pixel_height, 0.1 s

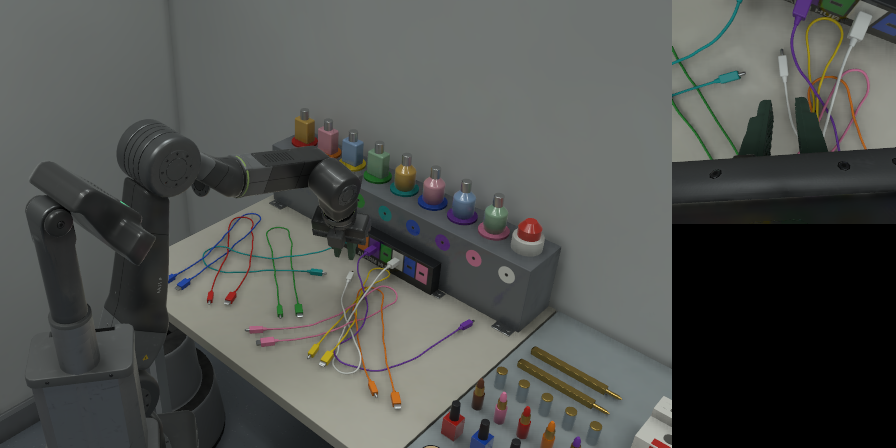R 41 958 1336, 11 94 34, 95 0 -31, 20. Base. Camera 1068, 1 55 83, 100 -2 0

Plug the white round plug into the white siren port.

R347263062505499498500 B500500500
